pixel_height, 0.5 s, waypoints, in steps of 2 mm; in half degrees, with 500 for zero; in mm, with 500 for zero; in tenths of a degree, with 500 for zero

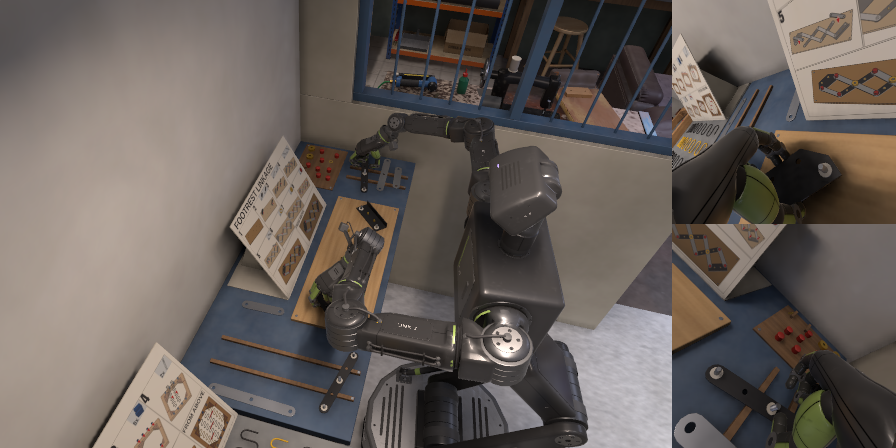R 153 1109 1384, 1 100 -1, -100 1 7, 19, tips 17 23 106, 17 70 107, 6 44 74, -10 40 66, -21 39 60. L 22 1113 800, -3 100 -2, 88 3 48, 54, tips 15 -12 124, 23 -81 125, 7 -81 125, -10 -43 56, -22 -42 51. Base. Camera 1950, 3 71 70, 100 -4 0

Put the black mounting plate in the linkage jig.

R364167420500500500501t499499500i500500500m500500500r500500500l500500500 L326296418500500500486t501491499i500505500m500505499r500500500l501500500 B500500500
